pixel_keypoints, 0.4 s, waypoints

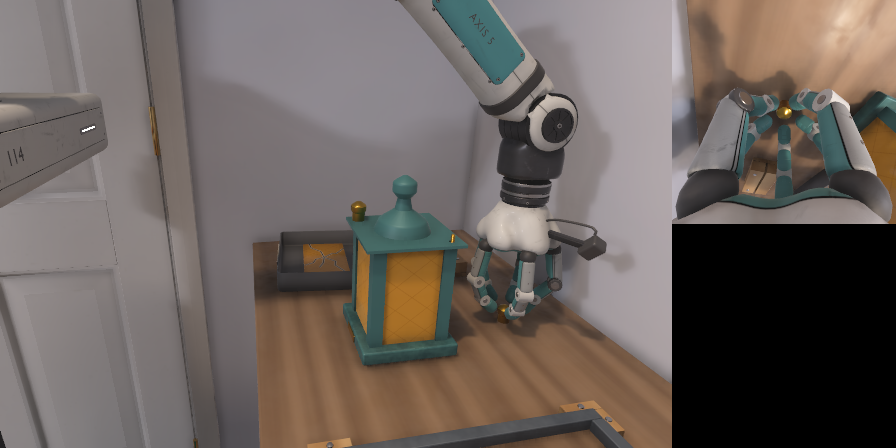R 245 110 613, -1 94 34, -93 -14 35, 31, tips 0 -23 147, 23 -8 147, 14 19 146, -14 19 147, -23 -8 146. Base. Camera 342, 1 -94 -34

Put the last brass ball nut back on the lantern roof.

R679514510686635509646623511t500500500i500500500m500500500r500501500l500500500
